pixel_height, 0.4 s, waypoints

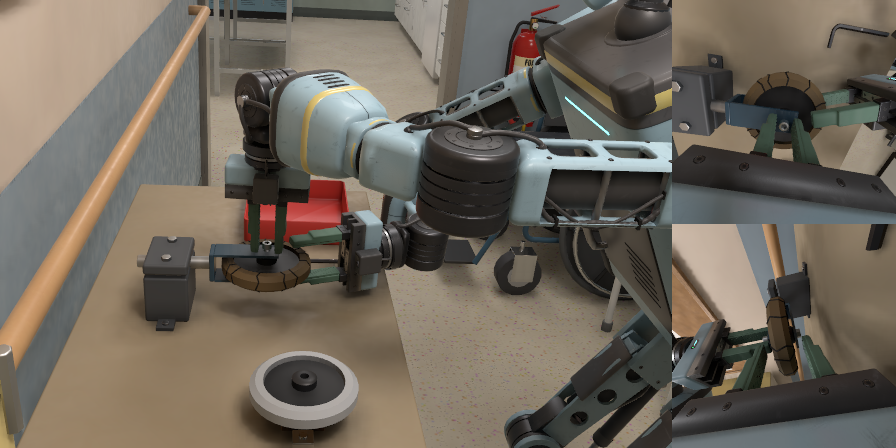R -25 509 949, -92 0 -39, 0 100 1, 50. L -69 474 929, 0 100 0, 100 0 -2, 22. Base. Camera 580, 2 43 90, 100 -6 0

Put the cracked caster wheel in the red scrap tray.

R297259071 L266241107500534500500
